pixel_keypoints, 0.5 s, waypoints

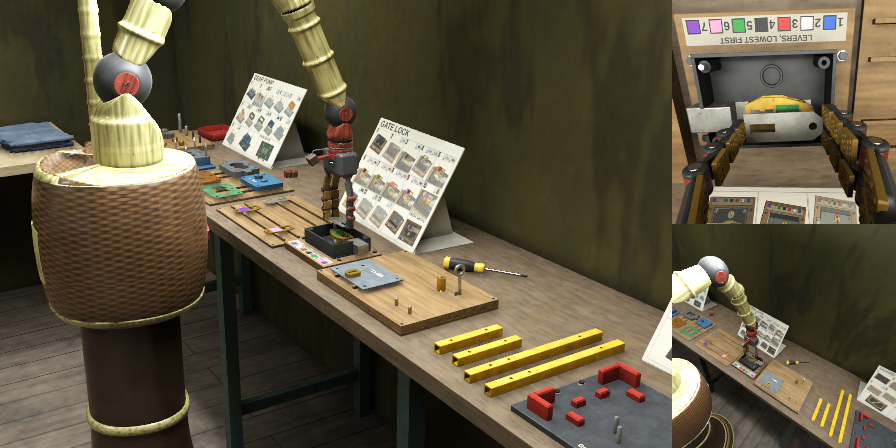R 11 -17 2232, 0 94 33, -52 -28 81, 78. Base. Camera 801, -1 -94 -33

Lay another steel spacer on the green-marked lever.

R504427501513501502496487498 B500500500
